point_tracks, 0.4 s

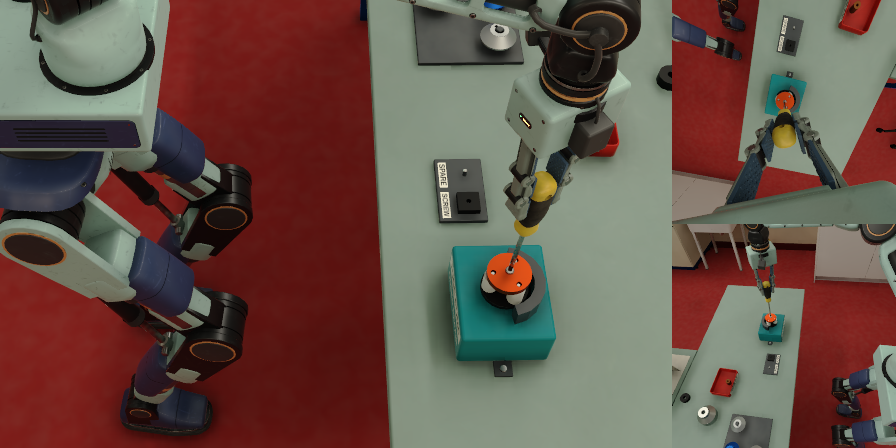R 216 -34 1020, -1 54 84, 87 -41 28, 31. Base. Camera 1891, 1 -54 -84
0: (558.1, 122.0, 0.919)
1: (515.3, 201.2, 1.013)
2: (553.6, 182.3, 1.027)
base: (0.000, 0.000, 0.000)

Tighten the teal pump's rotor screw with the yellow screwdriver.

0: (555.0, 122.1, 0.923)
1: (512.8, 184.7, 1.028)
2: (550.1, 199.0, 1.019)
